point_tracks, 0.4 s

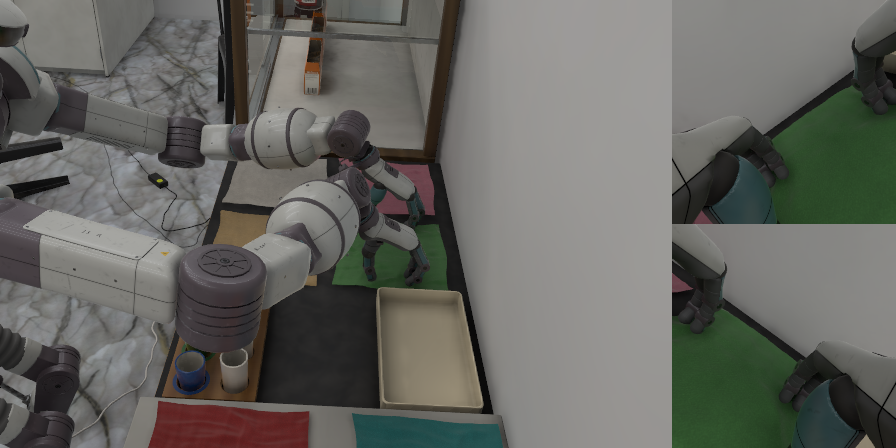R 119 109 1411, -4 81 58, 100 1 7, 60, tips 21 18 153, 30 98 155, 6 98 155. L 132 1 1563, -5 81 58, -99 -9 5, 60, tips 21 -18 153, 29 -98 155, 6 -98 154. Base. Camera 927, 5 -81 -58
0: (395.2, 228.5, 1.341)
1: (371.5, 273.0, 1.409)
2: (408.0, 273.0, 1.414)
3: (0.021, 0.018, 0.153)
4: (0.030, 0.098, 0.155)
5: (0.006, 0.098, 0.155)
10: (394.8, 181.0, 1.493)
11: (373.1, 221.9, 1.565)
12: (406.4, 225.0, 1.561)
13: (0.021, -0.018, 0.153)
14: (0.029, -0.098, 0.155)
15: (0.006, -0.098, 0.154)
base: (0.000, 0.000, 0.000)

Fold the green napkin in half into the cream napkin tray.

0: (395.0, 230.0, 1.343)
1: (371.2, 274.4, 1.411)
2: (407.8, 274.4, 1.416)
4: (0.030, 0.098, 0.154)
5: (0.006, 0.098, 0.154)
10: (394.7, 182.3, 1.495)
11: (373.0, 223.1, 1.567)
12: (406.3, 226.2, 1.563)
15: (0.006, -0.098, 0.155)
